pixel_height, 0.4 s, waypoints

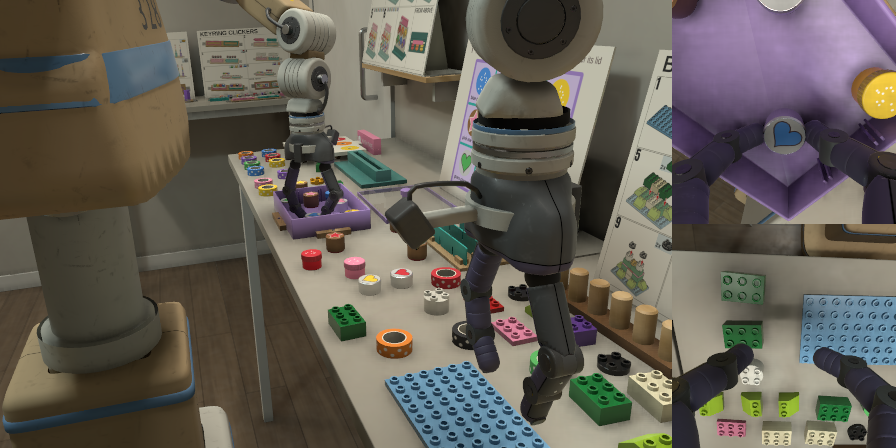R 109 245 368, 0 100 0, -26 0 96, 43, tips 0 -30 146, 0 29 146. L -56 339 1027, 0 100 0, 87 0 -49, 25, tips 0 21 146, 0 -20 146. Base. Camera 363, -2 33 94, 100 5 0

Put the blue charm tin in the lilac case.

R509374118500500500501t500501499i500500500 L312214023500500500505t500504500i500497500 B500500500
